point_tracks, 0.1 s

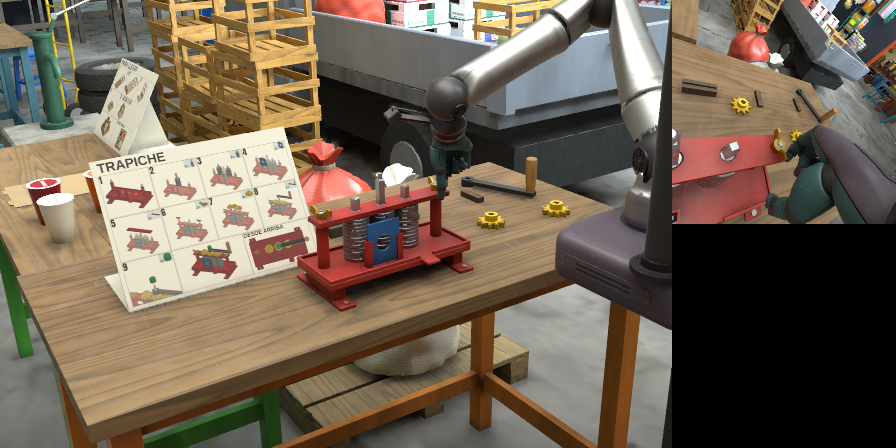R 213 -73 1584, 5 93 38, 19 -38 91, 29, tips 15 18 124, 13 81 125, 6 43 74, -10 40 66, -22 39 59. Base. Camera 707, -5 -93 -37
0: (441.8, 128.0, 1.539)
1: (440.8, 190.6, 1.562)
2: (442.5, 182.3, 1.606)
3: (0.015, 0.018, 0.124)
4: (0.013, 0.081, 0.125)
5: (0.006, 0.043, 0.074)
6: (-0.010, 0.040, 0.066)
7: (-0.022, 0.039, 0.059)
base: (0.000, 0.000, 0.000)

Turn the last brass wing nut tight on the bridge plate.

0: (436.5, 128.4, 1.536)
1: (435.6, 189.7, 1.566)
2: (436.7, 184.1, 1.597)
4: (0.017, 0.065, 0.123)
5: (0.006, 0.043, 0.073)
6: (-0.010, 0.040, 0.065)
7: (-0.021, 0.039, 0.059)
base: (0.000, 0.000, 0.001)
